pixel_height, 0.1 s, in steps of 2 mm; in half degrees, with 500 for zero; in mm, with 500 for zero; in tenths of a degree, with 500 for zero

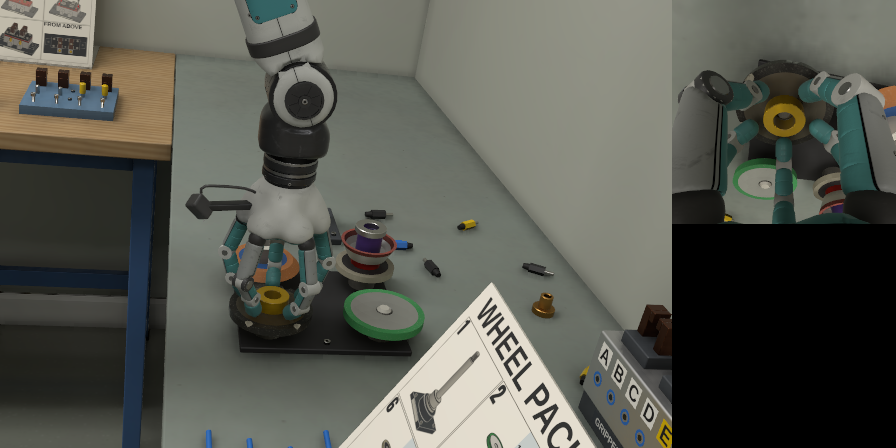R -2 502 830, 0 100 0, 54 0 84, 54, tips 0 -35 147, 33 -11 147, 20 28 147, -21 28 147, -33 -11 146. Base. Camera 1384, 6 43 90, 99 -14 0

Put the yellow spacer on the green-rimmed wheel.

R272292441500500500487t500507500i492503500m495494500r505494500l506501500 B500500500
